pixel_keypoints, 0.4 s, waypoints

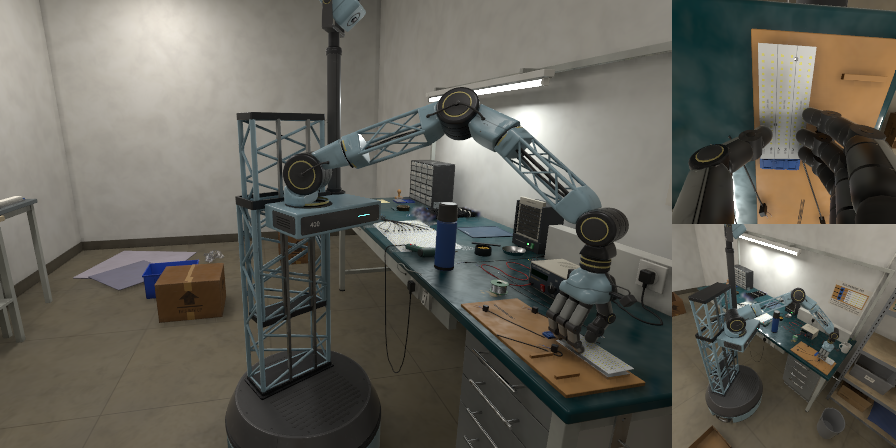R 600 274 932, -1 97 25, -98 5 -20, 31, tips 0 -28 175, 30 32 178, 0 26 176, -30 32 178. Base. Camera 548, 0 -97 -25

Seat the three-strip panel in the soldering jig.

R751602502748668500736670503t500509497i500493498m500500501r500493498
